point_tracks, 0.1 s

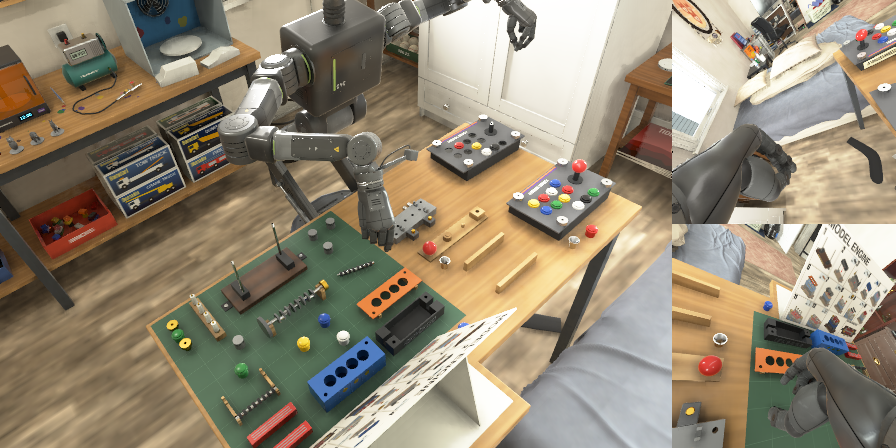R 113 35 1154, 9 64 76, 18 74 -65, 22, tips 15 21 124, 15 72 126, 7 43 74, -10 40 66, -21 39 59. L 569 -558 1536, 10 71 70, -84 -32 44, 0, tips 12 -44 121, 24 -48 125, 6 -53 126, -10 -42 61, -22 -40 55. Base. Camera 1735, -10 -70 -70
0: (382.1, 203.5, 1.063)
1: (380.7, 231.2, 1.168)
2: (384.9, 244.6, 1.141)
3: (0.015, 0.021, 0.124)
4: (0.015, 0.072, 0.126)
5: (0.007, 0.043, 0.074)
6: (-0.010, 0.040, 0.066)
7: (-0.021, 0.039, 0.059)
10: (523.0, 6.1, 1.452)
11: (513.4, 44.5, 1.540)
12: (519.8, 45.5, 1.531)
13: (0.012, -0.044, 0.121)
14: (0.024, -0.048, 0.125)
15: (0.006, -0.053, 0.126)
16: (-0.010, -0.042, 0.061)
17: (-0.022, -0.040, 0.055)
base: (0.000, 0.000, 0.000)

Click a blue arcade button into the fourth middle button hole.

0: (365.5, 218.5, 1.038)
1: (367.2, 246.0, 1.142)
2: (369.1, 260.3, 1.114)
5: (0.006, 0.043, 0.073)
6: (-0.010, 0.040, 0.065)
10: (523.1, 5.9, 1.451)
11: (513.4, 44.4, 1.540)
12: (519.9, 45.4, 1.531)
13: (0.013, -0.044, 0.121)
14: (0.024, -0.047, 0.125)
15: (0.006, -0.051, 0.124)
17: (-0.021, -0.040, 0.054)
